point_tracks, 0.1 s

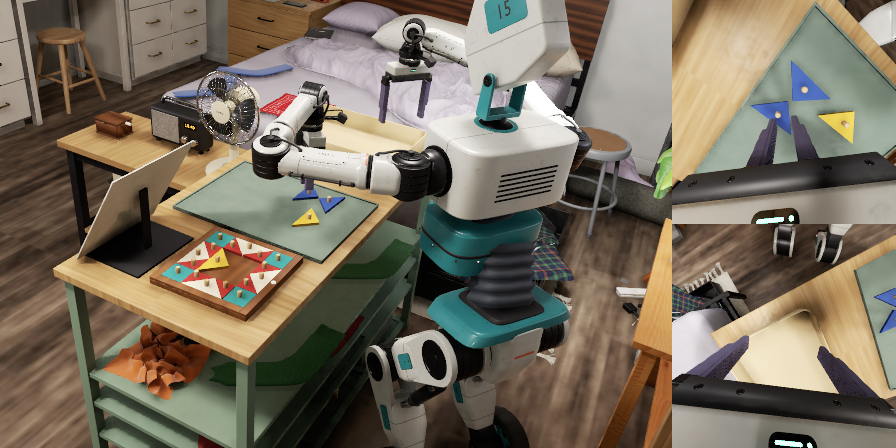R 201 -330 1951, -8 85 52, -89 18 -43, 128. L -81 -117 1799, -8 85 52, 33 51 -79, 27. Base. Camera 1687, 8 -85 -52
0: (406.3, 77.0, 1.888)
1: (420.7, 112.5, 1.983)
2: (379.9, 117.6, 1.919)
10: (308.7, 142.4, 1.737)
11: (308.6, 185.4, 1.780)
12: (303.7, 177.6, 1.818)
base: (0.000, 0.000, 0.000)

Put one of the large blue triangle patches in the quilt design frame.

10: (311.2, 142.3, 1.750)
11: (310.6, 184.9, 1.794)
12: (306.1, 177.0, 1.832)
